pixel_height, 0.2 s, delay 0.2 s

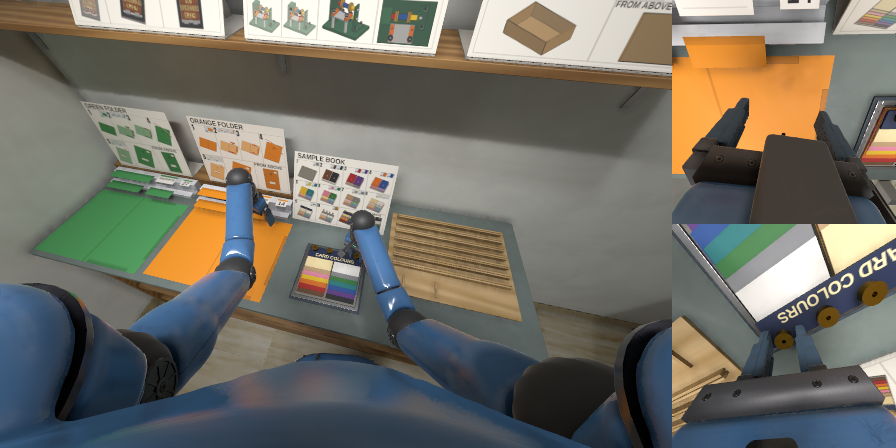R 81 785 412, 0 100 0, -83 0 56, 33. L -305 721 549, 1 100 8, 91 2 -41, 94. Base. Camera 833, 0 81 58, 100 0 0

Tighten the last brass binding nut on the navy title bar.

R356254048500397500500 L260217111 B500500500
